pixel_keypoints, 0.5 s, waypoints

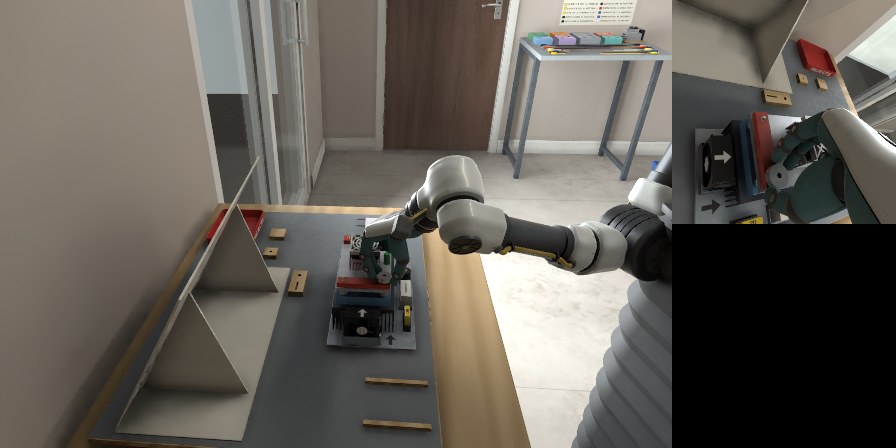R 84 86 842, 3 85 52, -76 -32 57, 24, tips 15 27 125, 24 66 126, 6 66 125, -10 41 65, -22 39 59. Base. Camera 1466, -2 -85 -52

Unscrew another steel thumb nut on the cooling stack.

R549484500553577507542570492t500504500i500494500m500495500r500499500l500500500 B500500500
